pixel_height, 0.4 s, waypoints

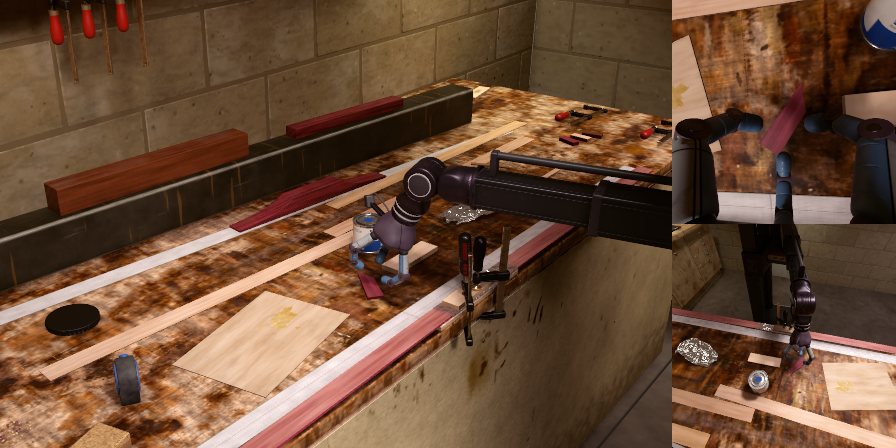R 68 798 1481, -39 90 20, 91 33 25, 50, tips 0 -33 135, 29 17 135, -29 17 135. Camera 841, -1 42 91, 100 1 0

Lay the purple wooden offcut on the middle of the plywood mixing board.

R374280016477499454501t500500500i500500500m500500500
